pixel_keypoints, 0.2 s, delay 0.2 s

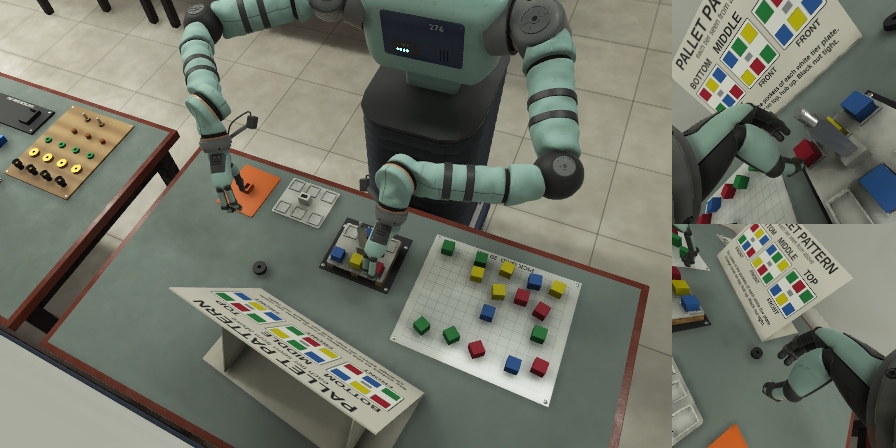R -212 -59 1106, 25 55 80, -11 83 -54, 38, tips 13 14 104, 18 65 105, 3 64 105. L 86 82 1067, 11 56 82, 44 -77 47, 37, tips 12 -14 104, 18 -64 105, 3 -64 105. Base. Camera 1008, -11 -55 -83

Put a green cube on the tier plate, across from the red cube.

R379406500406441501400477498t500500500i500500500m500500500 L555535459565564463547598464t500501500i500500500m500500500 B500500500
